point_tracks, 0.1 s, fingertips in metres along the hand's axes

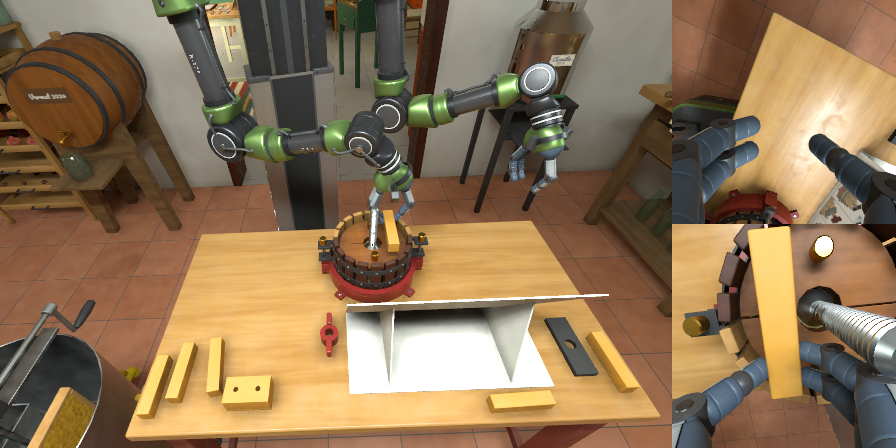R 134 -19 850, 1 76 65, -100 2 0, 20, tips 0 -19 144, 12 18 147, -12 18 146. L 484 -109 848, 4 73 68, 36 63 -69, 40, tips 0 29 146, 12 -27 147, -12 -28 147. Base. Camera 730, -3 -73 -68
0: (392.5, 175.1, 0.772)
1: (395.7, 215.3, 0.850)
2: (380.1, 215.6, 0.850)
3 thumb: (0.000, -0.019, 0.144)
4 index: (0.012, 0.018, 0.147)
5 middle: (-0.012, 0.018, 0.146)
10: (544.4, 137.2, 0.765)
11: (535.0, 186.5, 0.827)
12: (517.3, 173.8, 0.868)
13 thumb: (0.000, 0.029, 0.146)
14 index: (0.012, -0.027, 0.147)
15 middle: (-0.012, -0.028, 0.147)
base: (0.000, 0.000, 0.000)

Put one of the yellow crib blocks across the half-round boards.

0: (392.0, 181.4, 0.785)
1: (392.1, 220.6, 0.863)
2: (382.4, 220.7, 0.863)
3 thumb: (0.000, 0.005, 0.133)
4 index: (0.012, -0.006, 0.136)
5 middle: (-0.012, -0.003, 0.137)
10: (544.4, 137.2, 0.765)
11: (535.0, 186.6, 0.827)
12: (517.2, 173.7, 0.868)
14 index: (0.012, -0.028, 0.147)
